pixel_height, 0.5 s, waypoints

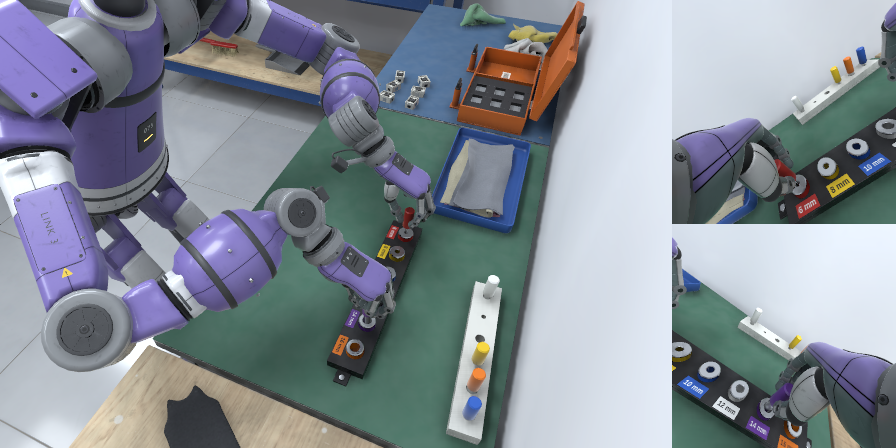R 52 655 429, 6 100 -3, 92 -7 -39, 12, tips 15 34 124, 24 61 124, 6 60 125, -10 43 56. L 140 659 633, 10 99 -5, -91 11 39, 11, tips 15 -34 124, 24 -59 124, 6 -62 125, -10 -43 56. Base. Camera 731, 0 73 68, 100 0 0

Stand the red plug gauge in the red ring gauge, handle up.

R366305075500500500488t501512496i498493498m500495498r500499501 L406218070500500500489t501489496i499504499m500508497r500500500 B500500500
